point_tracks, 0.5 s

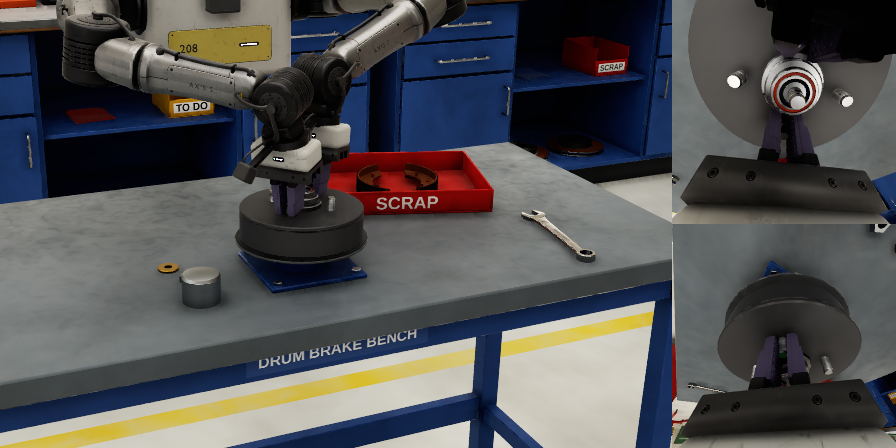R -71 -31 1623, 3 88 48, -92 -16 36, 11. L -36 -60 1702, -7 97 24, -92 -16 35, 11. Base. Camera 682, 1 -93 -36
0: (284.0, 130.3, 1.566)
1: (297.7, 204.0, 1.618)
2: (279.4, 200.9, 1.629)
10: (317.7, 111.0, 1.673)
11: (303.8, 183.9, 1.708)
12: (321.6, 186.7, 1.697)
base: (0.000, 0.000, 0.000)

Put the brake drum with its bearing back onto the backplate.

0: (289.0, 129.8, 1.570)
1: (307.8, 202.7, 1.623)
2: (280.9, 198.5, 1.638)
10: (317.5, 111.8, 1.668)
11: (299.0, 185.1, 1.700)
12: (325.0, 188.8, 1.684)
